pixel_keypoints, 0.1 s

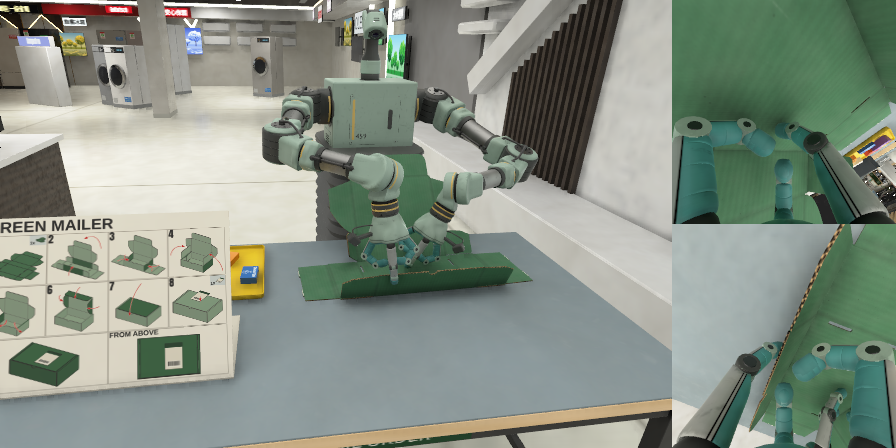R 132 119 976, 15 95 27, 2 -27 96, 13, tips 0 -5 149, 16 9 108, -17 10 108. L 193 107 1136, -48 83 28, -20 21 -96, 12, tips 0 -3 145, 16 -9 108, -17 -10 108. Base. Camera 553, 2 -92 -39

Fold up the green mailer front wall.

R545493540551567544550561536t500509495i500500500m500500500 L595510506570568504571561510t500511506i500500500m500500500 B500500500
